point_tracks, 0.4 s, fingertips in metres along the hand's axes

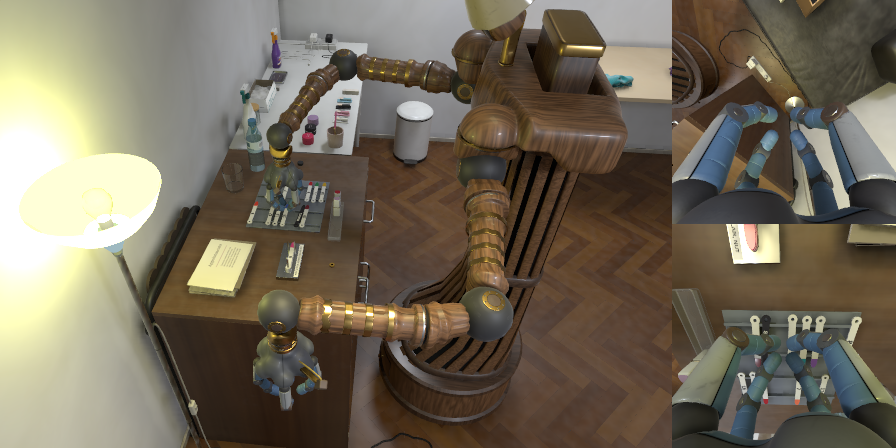R -175 -67 1770, 1 75 66, -63 -50 59, 18, tips 0 -20 176, 19 0 175, 0 17 175, -18 0 175. L -108 377 1145, 1 74 67, 3 67 -74, 33, tips 0 26 179, 26 0 179, 0 -26 178, -27 0 179. Base. Camera 2062, 0 -74 -67
0: (282.7, 176.5, 1.691)
1: (288.5, 206.6, 1.759)
2: (282.5, 201.5, 1.782)
3 thumb: (0.000, -0.020, 0.176)
4 index: (0.019, 0.000, 0.175)
5 middle: (0.000, 0.017, 0.175)
6 ring: (-0.018, 0.000, 0.175)
10: (284.2, 358.1, 1.065)
11: (287.6, 398.3, 1.126)
12: (288.4, 377.3, 1.165)
13 thumb: (0.000, 0.026, 0.179)
14 index: (0.026, 0.000, 0.179)
15 middle: (0.000, -0.026, 0.178)
16 ring: (-0.027, 0.000, 0.179)
base: (0.000, 0.000, 0.000)

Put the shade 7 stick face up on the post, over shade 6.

0: (281.7, 162.0, 1.765)
1: (287.7, 191.9, 1.832)
2: (280.8, 186.1, 1.858)
3 thumb: (0.000, -0.022, 0.178)
4 index: (0.021, 0.000, 0.177)
5 middle: (0.000, 0.021, 0.178)
6 ring: (-0.021, 0.000, 0.177)
10: (284.2, 357.8, 1.064)
11: (287.6, 398.2, 1.125)
12: (288.5, 377.1, 1.164)
